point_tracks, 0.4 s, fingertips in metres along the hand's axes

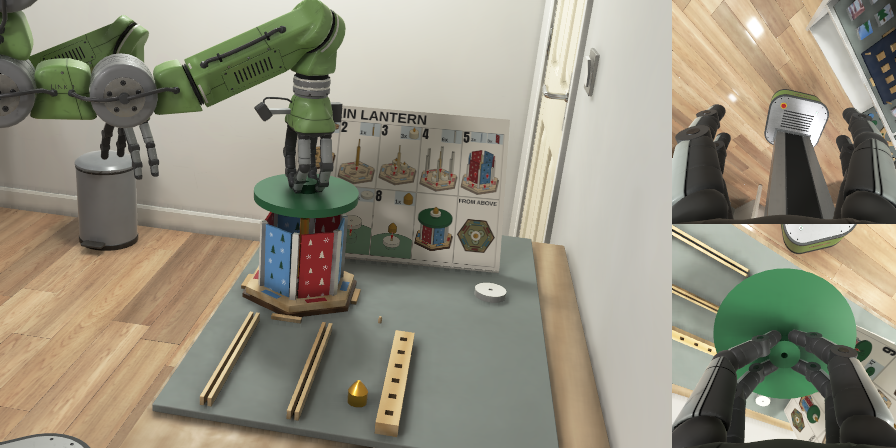R -50 -70 1347, -7 93 37, -34 -37 87, 7, tips 19 -10 146, 18 13 146, -18 15 145, -18 -14 146. L -431 -130 1677, -7 93 37, 65 32 -69, 126, tips 18 74 147, 18 -74 147, -18 -74 147, -18 74 147. Base. Camera 657, 7 -93 -37
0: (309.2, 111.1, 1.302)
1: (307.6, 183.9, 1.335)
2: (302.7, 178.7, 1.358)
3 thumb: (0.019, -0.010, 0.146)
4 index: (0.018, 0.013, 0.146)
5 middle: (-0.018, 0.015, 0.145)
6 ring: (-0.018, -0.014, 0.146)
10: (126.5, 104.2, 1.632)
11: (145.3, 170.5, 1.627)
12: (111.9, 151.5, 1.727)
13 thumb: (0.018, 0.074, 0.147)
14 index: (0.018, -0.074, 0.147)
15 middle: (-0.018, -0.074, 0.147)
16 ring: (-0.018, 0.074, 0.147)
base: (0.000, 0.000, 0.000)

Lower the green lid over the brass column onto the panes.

0: (308.7, 118.0, 1.306)
1: (306.6, 189.7, 1.342)
2: (302.9, 185.8, 1.359)
3 thumb: (0.018, -0.003, 0.143)
4 index: (0.020, 0.000, 0.141)
5 middle: (-0.016, 0.004, 0.141)
6 ring: (-0.016, -0.002, 0.142)
10: (126.5, 104.3, 1.633)
11: (145.3, 170.6, 1.627)
12: (111.9, 151.6, 1.727)
